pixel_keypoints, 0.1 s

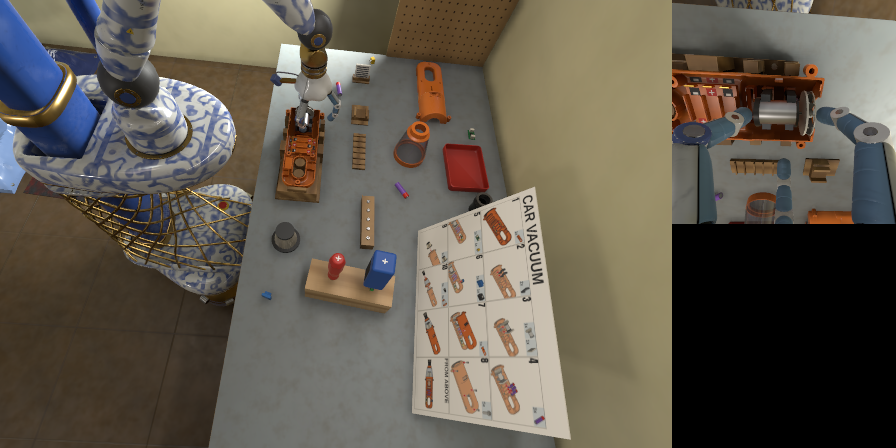R -63 -295 943, -8 42 90, 49 -77 40, 81, tips 0 -49 147, 43 25 147, -41 24 146. Base. Camera 1582, 8 -44 -90

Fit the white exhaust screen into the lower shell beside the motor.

R477277484465351484486313488t500500500i500500500m500500500
